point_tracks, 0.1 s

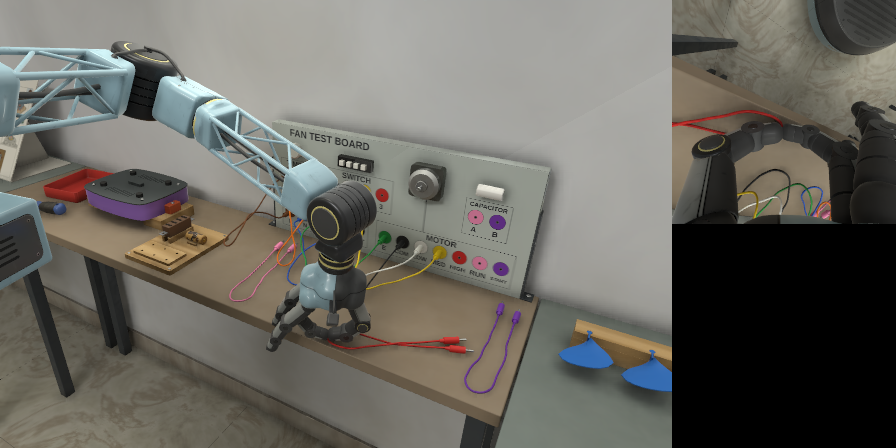R -17 209 895, -10 82 57, -99 -11 0, 0, tips 0 -13 158, 30 96 176, 0 5 161, -30 96 175. Camera 601, 2 -89 -45
0: (331.6, 287.5, 0.827)
1: (331.1, 335.8, 0.895)
2: (320.4, 334.6, 0.895)
3: (0.000, -0.013, 0.158)
4: (0.030, 0.096, 0.176)
5: (0.000, 0.005, 0.161)
6: (-0.030, 0.096, 0.175)

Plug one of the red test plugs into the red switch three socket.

0: (331.4, 287.8, 0.827)
1: (340.3, 337.1, 0.895)
2: (310.8, 333.8, 0.895)
3: (0.000, -0.035, 0.158)
4: (0.030, 0.118, 0.162)
5: (0.000, 0.031, 0.160)
6: (-0.030, 0.118, 0.162)
